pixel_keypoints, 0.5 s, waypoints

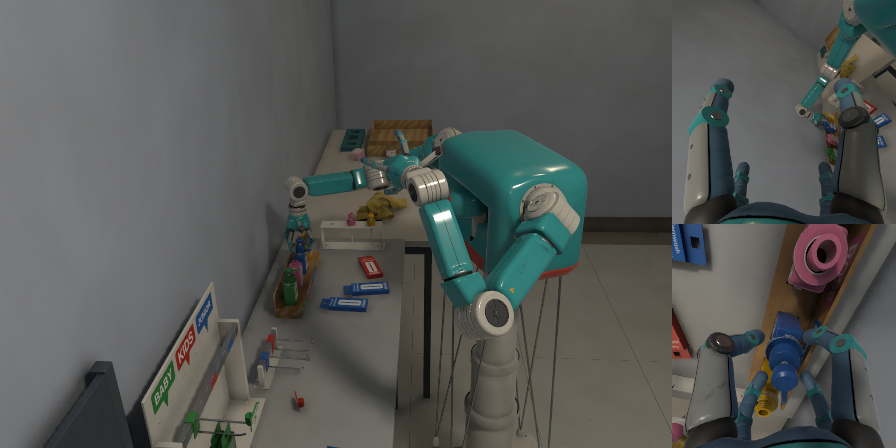R -123 77 2200, 5 90 42, -82 -21 53, 60, tips 0 -36 123, 36 0 123, 0 37 123, -36 0 123. L 137 -147 1545, -27 -34 90, 95 5 30, 126, tips 0 73 123, 73 0 123, 0 -73 123, -73 0 123. Base. Camera 1956, -5 -90 -43

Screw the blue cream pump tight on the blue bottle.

R461484500473528515455535484t500500500i500500500m500500500r499500500 L574428500 B500500500
